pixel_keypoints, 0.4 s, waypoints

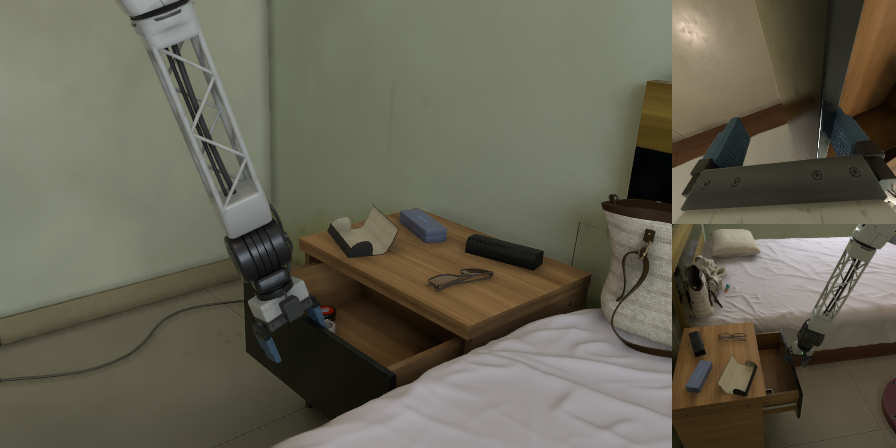R -74 209 1245, 33 88 35, 76 -46 45, 94. Camera 720, 1 -94 -35

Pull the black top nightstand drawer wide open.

R405600469403711468455661470
